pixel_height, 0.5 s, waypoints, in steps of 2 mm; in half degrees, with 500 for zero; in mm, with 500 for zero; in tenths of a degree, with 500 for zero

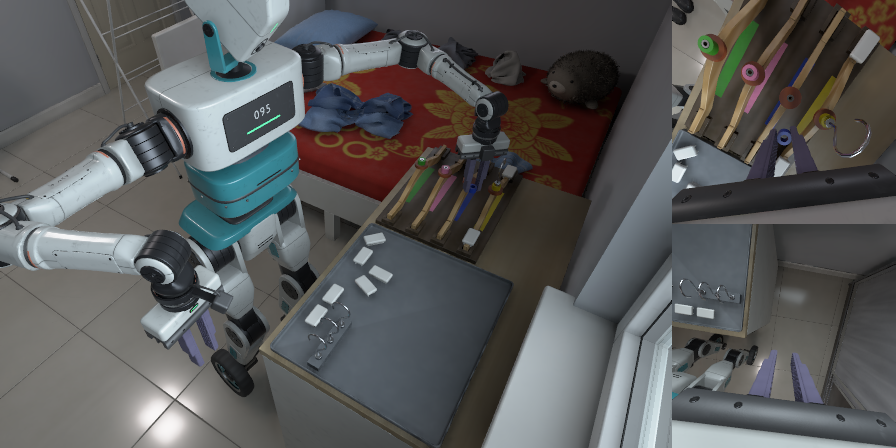R -252 744 430, 0 100 0, -52 0 -85, 26. L 380 862 1020, 0 100 -1, 99 0 14, 24. Base. Camera 1772, -1 70 71, 100 2 0

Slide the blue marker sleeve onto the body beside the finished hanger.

R203350514 L473172460501500500477 B500500500
